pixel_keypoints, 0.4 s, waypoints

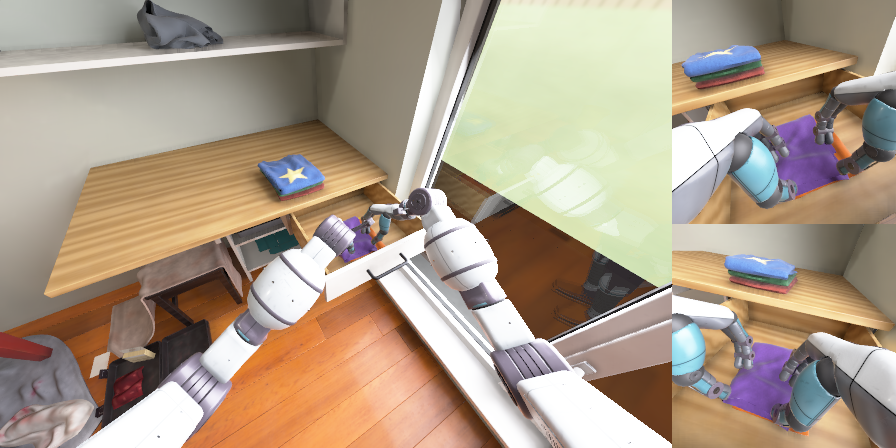R 127 40 838, -32 79 52, -44 -61 66, 40, tips 21 28 153, 30 89 154, 6 88 154. L 39 71 807, 35 56 75, 44 61 -66, 41, tips 21 -27 153, 30 -88 154, 6 -89 154. Base. Head 0 46. Camera 1353, 0 -69 -72

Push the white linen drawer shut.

R562428316544482358534457355t500499500i499500499m500500500 L503453304515491362508472344i500501500m500500500 E500500
